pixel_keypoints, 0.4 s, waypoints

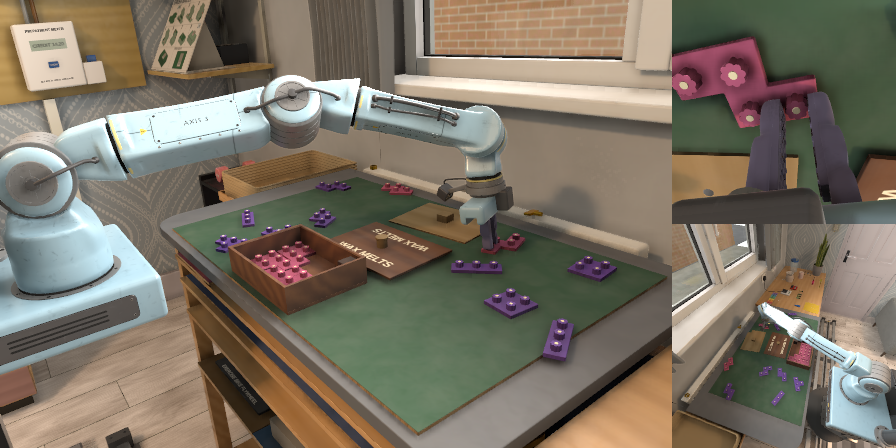R 286 26 974, 19 94 29, -57 34 -75, 14. Base. Camera 431, -8 -93 -37

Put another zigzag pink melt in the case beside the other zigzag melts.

R645420496654511495650519499 B500500500
